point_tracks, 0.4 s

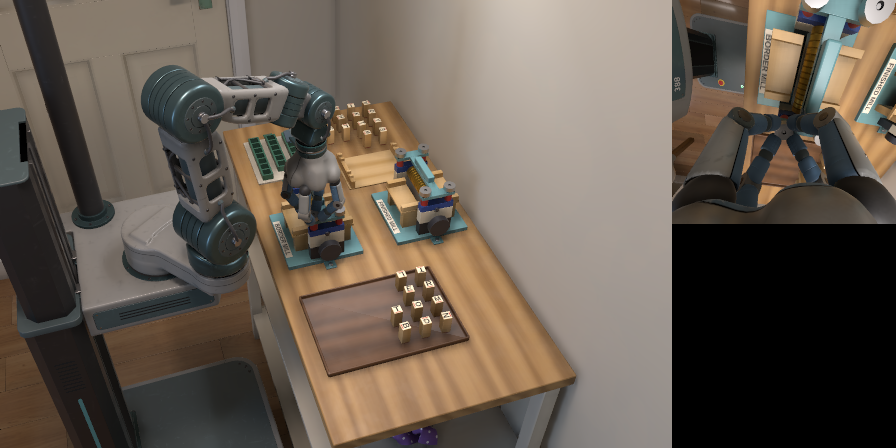R -47 -23 1509, 0 74 67, 96 18 -21, 18, tips 0 -19 157, 18 0 156, 0 18 156, -19 0 156. Base. Camera 1141, 0 -74 -68
0: (310.9, 165.4, 1.428)
1: (303.5, 210.0, 1.512)
2: (321.1, 213.3, 1.505)
3: (0.000, -0.019, 0.157)
4: (0.018, 0.000, 0.156)
5: (0.000, 0.018, 0.156)
6: (-0.019, 0.000, 0.156)
base: (0.000, 0.000, 0.000)

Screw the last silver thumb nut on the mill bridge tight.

0: (310.5, 165.4, 1.426)
1: (309.3, 208.2, 1.515)
2: (314.3, 214.8, 1.500)
3: (0.000, 0.000, 0.147)
4: (-0.008, 0.000, 0.140)
5: (0.000, -0.007, 0.141)
6: (0.008, 0.000, 0.140)
